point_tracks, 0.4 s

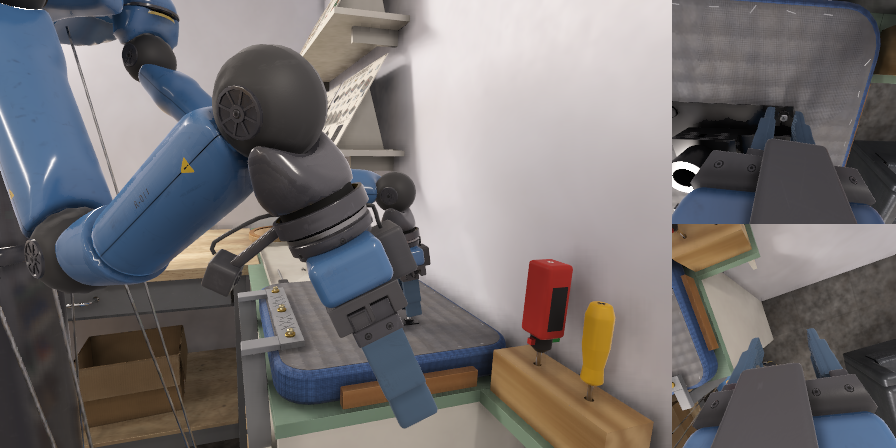R 48 119 300, 41 89 21, 13 17 -98, 64. L 144 158 732, 17 97 20, 14 18 -98, 26. Base. Camera 368, 1 -98 -17
0: (333.7, 240.1, 0.275)
1: (382.6, 346.5, 0.341)
2: (413.7, 406.9, 0.259)
10: (401.2, 245.5, 0.708)
11: (413.4, 309.4, 0.709)
12: (405.6, 300.1, 0.755)
base: (0.000, 0.000, 0.000)

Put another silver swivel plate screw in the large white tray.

0: (333.5, 239.7, 0.275)
1: (382.4, 346.1, 0.342)
2: (413.4, 406.1, 0.260)
10: (401.3, 249.6, 0.709)
11: (411.3, 310.7, 0.723)
12: (407.8, 306.5, 0.743)
